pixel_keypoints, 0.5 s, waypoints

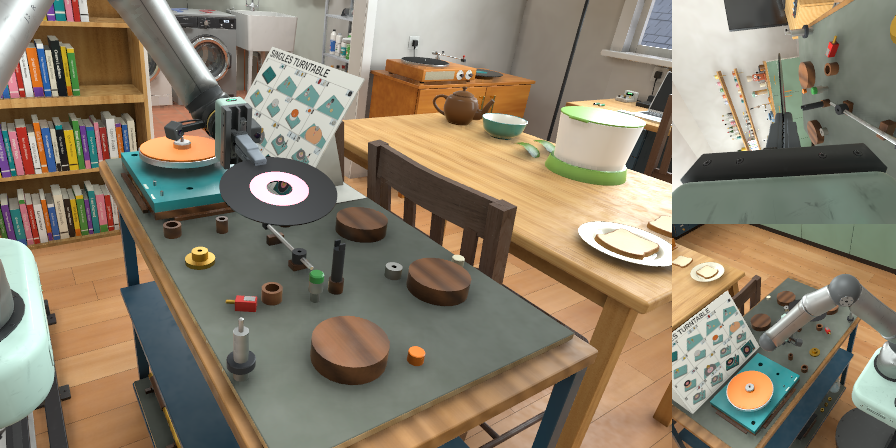R -125 -99 786, 53 59 -61, -16 78 61, 1. Base. Camera 1249, 8 -89 -44

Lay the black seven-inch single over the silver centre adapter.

R315328586362357634362368628 B500500500
